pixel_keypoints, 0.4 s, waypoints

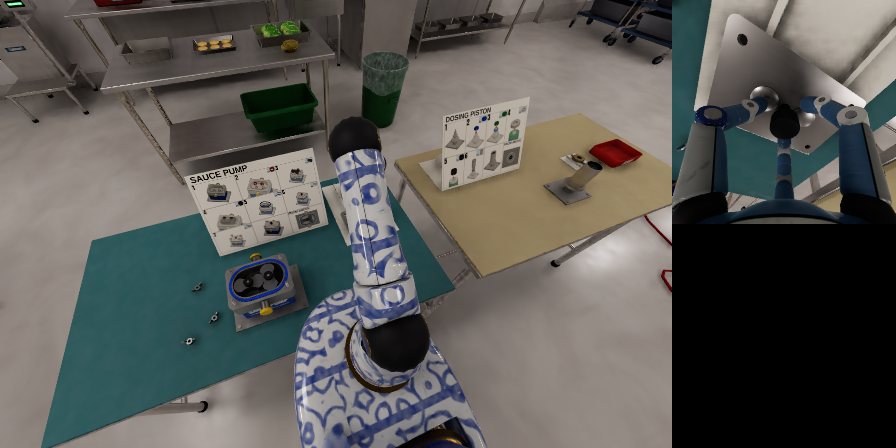R 119 -35 963, 1 58 81, 94 -29 20, 43, tips 0 -30 146, 26 15 146, -25 15 146. Base. Head -20 54. Camera 808, 0 -58 -81

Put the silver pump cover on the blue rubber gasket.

R533454500523487501536483499t500504500i496498500m503498500
